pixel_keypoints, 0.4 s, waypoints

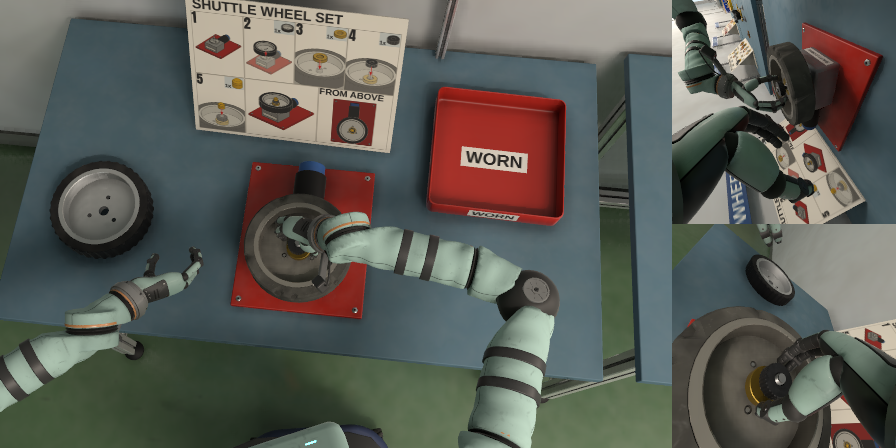R -67 36 1252, 0 33 95, -82 -55 19, 49, tips 13 9 105, 20 70 105, 6 71 105. L -280 58 1187, -5 -59 81, -100 7 -2, 52, tips 13 -7 105, 18 -71 105, 4 -72 105. Base. Camera 1324, 0 -33 -95

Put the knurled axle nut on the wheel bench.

R458496499468555496456500503t500499500i500500500m500500500 L328619500316551500360546500t500500500i500500500m500500500 B500500500
